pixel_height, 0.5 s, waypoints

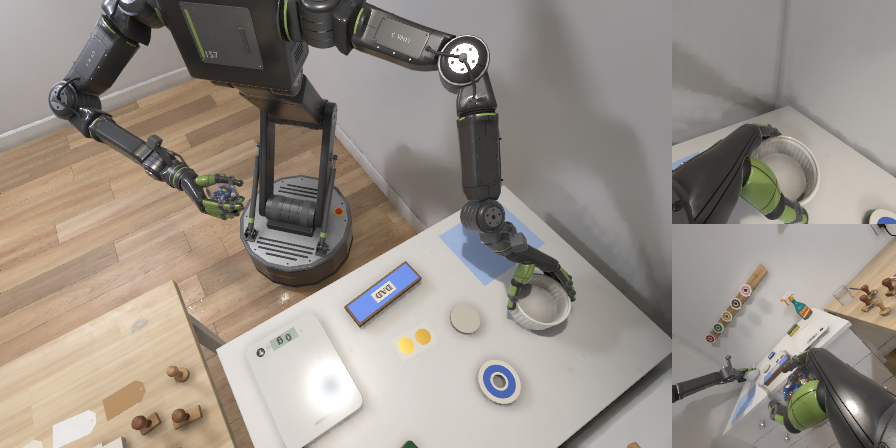R -261 661 504, 99 7 9, 9 3 -100, 34, tips 19 28 123, 20 92 128, 5 61 124, -12 75 121, -29 79 109. L 384 739 255, 10 72 -69, -99 2 -12, 96, tips 14 8 123, 21 -112 120, 4 -110 125, -12 -107 122, -28 -103 103. Camera 799, -4 85 52, 100 5 0

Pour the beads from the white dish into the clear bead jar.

R237190139500500500485t499517496i500494501m500496499r500500500l501499500 L536300057501500500494t499467501i501527506m500521501r501513502
